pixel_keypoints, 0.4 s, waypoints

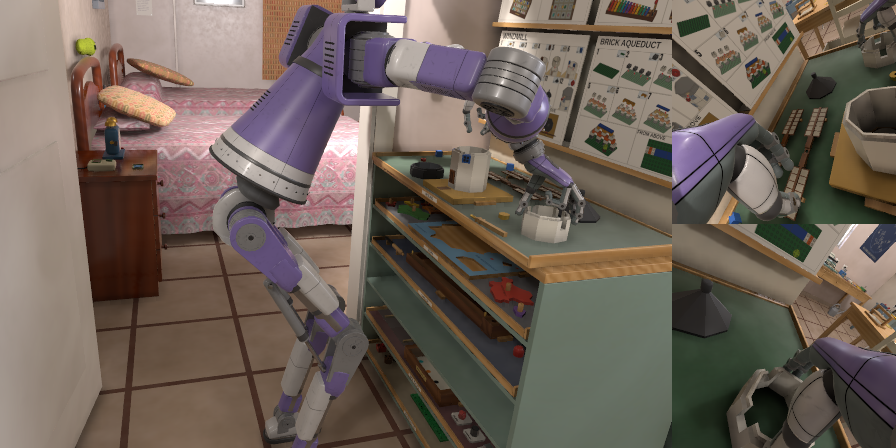R 469 -23 1210, -5 94 35, 96 15 -25, 96, tips 15 -10 124, 24 104 125, 6 104 125, -10 40 66. L 411 -277 1589, -5 94 34, -88 -20 43, 26, tips 15 -26 124, 24 -67 125, 6 -67 125, -10 -40 66. Base. Camera 1235, 5 -94 -35

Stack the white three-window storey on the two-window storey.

R718405500685479498732488502t500512502i499491501m500494500r500500499 L645295500t500500500i500500500r500500500
